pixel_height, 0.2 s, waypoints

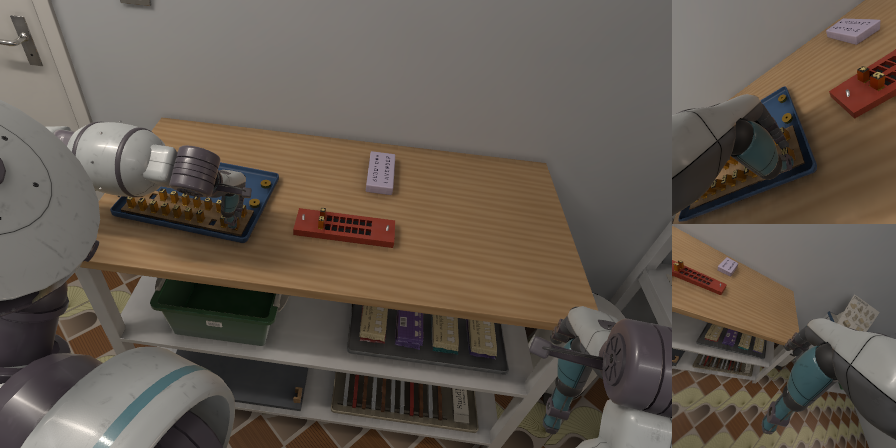R 355 594 328, 0 100 0, 43 0 90, 119, tips 21 -13 152, 30 130 154, 6 130 155. L -199 784 828, 1 100 0, -13 0 -99, 2, tips 22 -41 153, 24 -72 155, 9 -55 91. Base. Camera 831, 4 69 72, 100 -6 0

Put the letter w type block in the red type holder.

R559375237t500500500 L233212060500500500498t501485495i503516494m500501496 B500500500
